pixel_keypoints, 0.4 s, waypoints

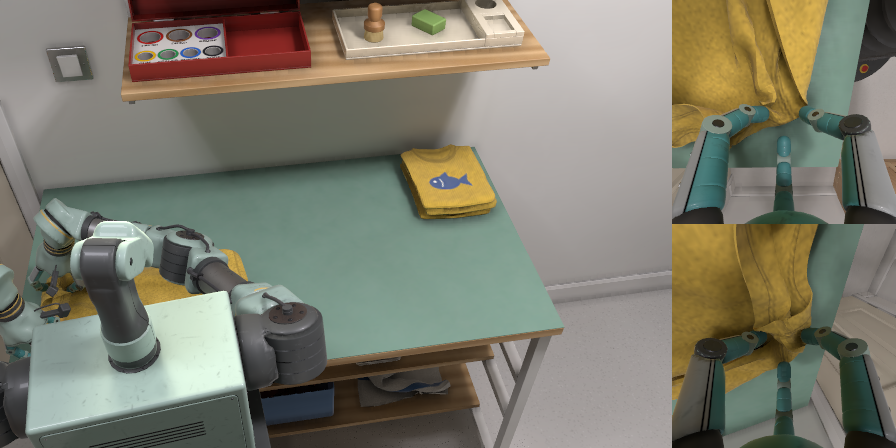R -622 128 1546, -31 56 77, -86 -52 3, 45, tips 0 -31 147, 27 15 147, -26 15 147. L -593 266 1413, 17 69 71, 62 48 -62, 40, tips 0 28 146, 24 -14 146, -24 -14 147. Base. Camera 1993, 1 -71 -70

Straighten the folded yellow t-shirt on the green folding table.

R221511475233568476209550474t500500500i500500500m500500500 L167614476202682477187655478t500500500i500500500m499500500
